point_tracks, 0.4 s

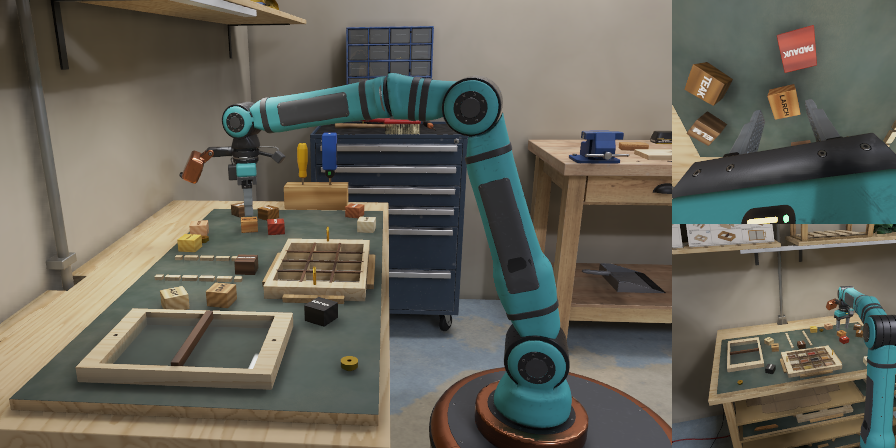R -224 -41 1464, 1 96 29, 16 29 -94, 58. Base. Camera 466, -1 -96 -29
0: (245.0, 160.9, 1.429)
1: (247.5, 203.1, 1.501)
2: (247.8, 211.1, 1.427)
base: (0.000, 0.000, 0.000)

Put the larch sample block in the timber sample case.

0: (244.9, 164.1, 1.430)
1: (247.5, 206.1, 1.502)
2: (247.8, 214.3, 1.428)
